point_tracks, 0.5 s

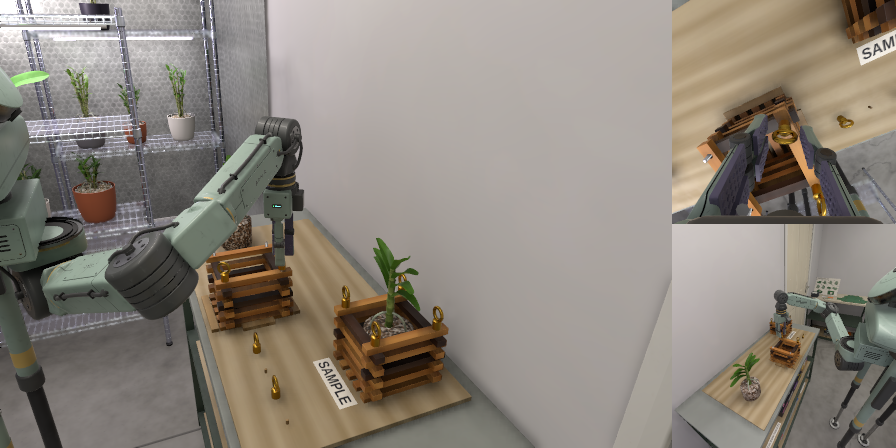R -113 59 1002, -2 91 41, -4 41 -91, 36. Base. Camera 1454, 2 -91 -41
0: (279.0, 197.3, 0.953)
1: (282.4, 245.1, 1.027)
2: (278.6, 257.5, 0.976)
base: (0.000, 0.000, 0.000)

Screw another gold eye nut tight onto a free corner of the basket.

0: (278.1, 197.3, 0.952)
1: (268.1, 248.8, 1.011)
2: (291.9, 253.8, 0.992)
